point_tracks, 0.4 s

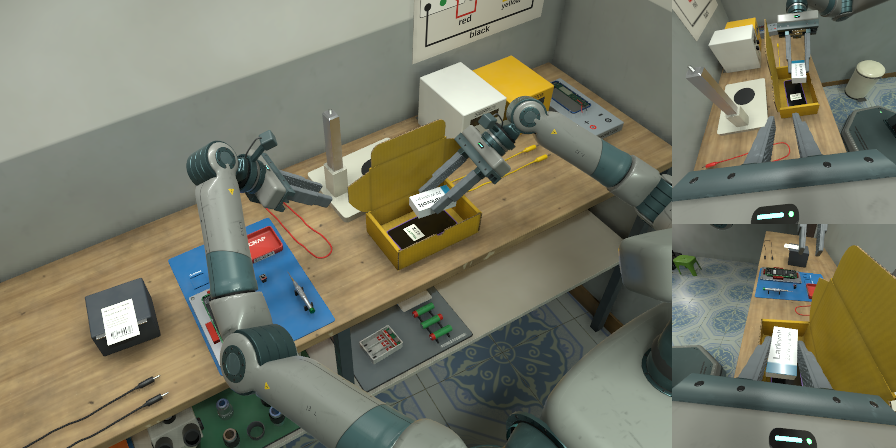R 207 -55 1338, -71 65 28, -36 -67 65, 46. L -33 -60 1252, 70 16 70, 48 63 -62, 32. Base. Camera 1081, -6 -67 -74
0: (473.5, 159.8, 1.304)
1: (438.0, 207.7, 1.317)
2: (423.8, 188.0, 1.359)
10: (273.1, 181.1, 1.168)
11: (324.7, 201.3, 1.236)
12: (312.8, 185.8, 1.268)
base: (0.000, 0.000, 0.000)

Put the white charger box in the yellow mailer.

0: (463.5, 178.4, 1.355)
1: (428.6, 223.0, 1.370)
2: (417.0, 206.6, 1.406)
10: (273.2, 181.1, 1.168)
11: (324.8, 201.2, 1.236)
12: (312.9, 185.7, 1.268)
